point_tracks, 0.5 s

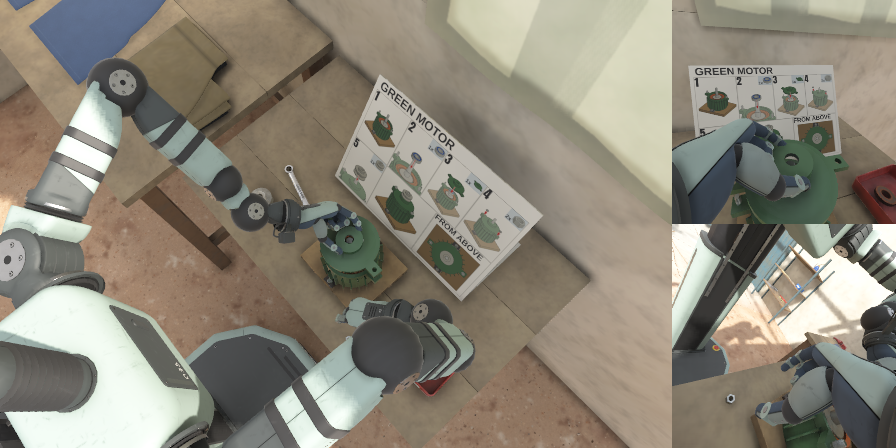R 38 202 1012, -16 36 92, -94 -35 -3, 35, tips 13 7 105, 13 72 105, 5 37 62, -9 34 55. L 24 28 1001, 63 67 39, -65 73 -21, 30, tips 12 -10 104, 12 -68 105, 5 -38 53, -9 -36 47. Base. Camera 1136, -8 -34 -94
0: (367.2, 312.8, 0.902)
1: (367.2, 329.3, 1.013)
2: (341.3, 319.9, 1.011)
3: (0.013, 0.007, 0.105)
4: (0.013, 0.072, 0.105)
5: (0.005, 0.037, 0.062)
6: (-0.009, 0.034, 0.055)
10: (307.7, 194.9, 0.953)
11: (339.0, 246.9, 0.995)
12: (355.5, 228.1, 1.006)
13: (0.012, -0.010, 0.104)
14: (0.012, -0.068, 0.105)
15: (0.005, -0.038, 0.053)
16: (-0.009, -0.036, 0.047)
base: (0.000, 0.000, 0.000)

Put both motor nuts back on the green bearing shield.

0: (345.5, 322.8, 0.937)
1: (359.2, 332.1, 1.049)
2: (332.6, 333.4, 1.049)
10: (306.9, 194.4, 0.953)
11: (340.8, 243.5, 0.996)
12: (352.4, 230.4, 1.003)
13: (0.016, -0.052, 0.089)
14: (0.020, -0.021, 0.083)
15: (0.005, -0.038, 0.052)
